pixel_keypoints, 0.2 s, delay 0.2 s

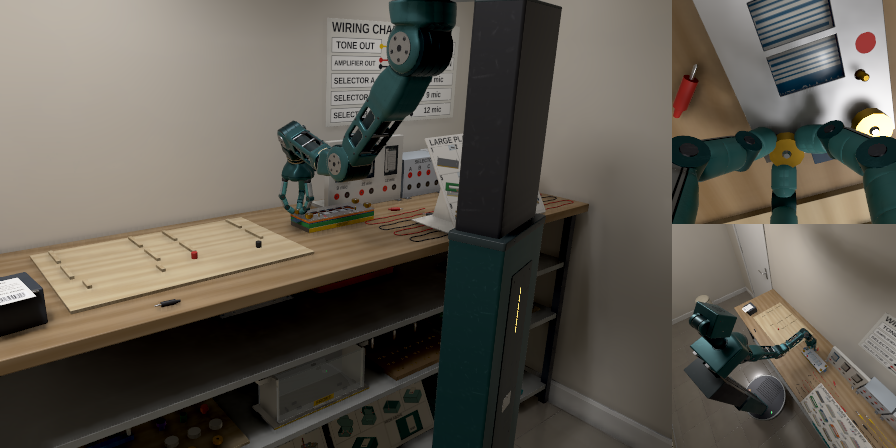R -115 -46 1671, -2 96 29, -19 28 -94, 17, tips 0 -15 151, 15 9 151, -15 9 152. Base. Camera 503, 2 -96 -29

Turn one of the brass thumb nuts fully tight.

R461418499467474498456478500t500528481i464479469m538479467 B500500500
